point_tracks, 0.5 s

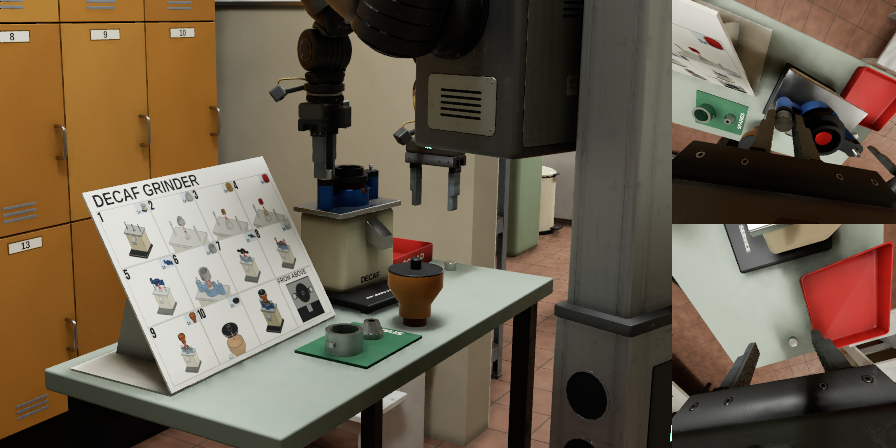R 190 -44 1902, 0 98 21, -76 -14 63, 73. L -20 -95 1726, 0 98 21, 43 -19 88, 24. Base. Camera 510, 0 -98 -21
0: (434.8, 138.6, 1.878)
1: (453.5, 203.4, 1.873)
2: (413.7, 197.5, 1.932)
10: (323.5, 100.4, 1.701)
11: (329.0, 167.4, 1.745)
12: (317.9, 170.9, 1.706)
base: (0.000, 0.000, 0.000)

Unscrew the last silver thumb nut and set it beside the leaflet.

0: (434.7, 138.6, 1.878)
1: (453.4, 203.3, 1.873)
2: (413.6, 197.5, 1.932)
10: (324.1, 99.9, 1.701)
11: (327.3, 167.2, 1.741)
12: (320.8, 170.0, 1.710)
